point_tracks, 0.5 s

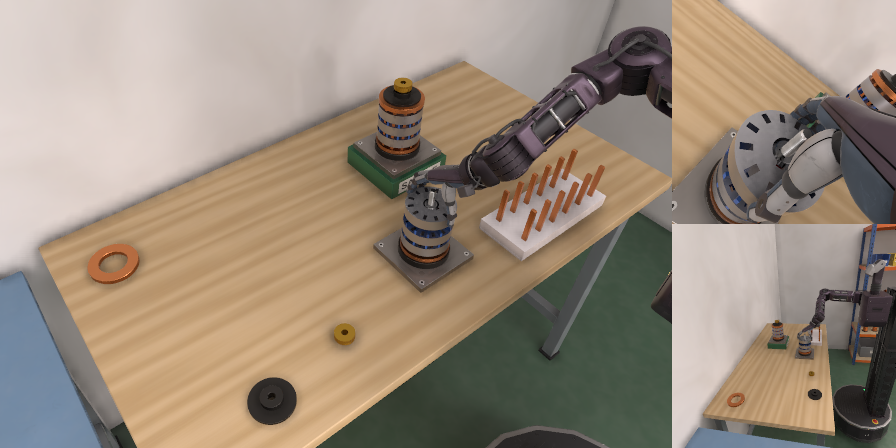R 186 -31 1071, -14 74 65, -63 -58 52, 81, tips 12 -8 103, 17 99 98, 3 99 100, -11 95 100, -24 93 82. Base. Camera 891, 0 -69 -72
0: (448.5, 156.2, 0.993)
1: (450.6, 222.2, 1.045)
2: (413.2, 192.9, 1.097)
3: (0.012, -0.008, 0.103)
4: (0.017, 0.099, 0.098)
5: (0.003, 0.099, 0.100)
6: (-0.011, 0.095, 0.100)
7: (-0.024, 0.093, 0.082)
base: (0.000, 0.000, 0.000)

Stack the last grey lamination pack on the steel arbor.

0: (448.2, 158.5, 0.995)
1: (450.3, 223.8, 1.049)
2: (413.4, 194.8, 1.100)
3: (0.011, 0.025, 0.105)
4: (0.015, 0.086, 0.102)
5: (0.004, 0.086, 0.102)
6: (-0.009, 0.085, 0.103)
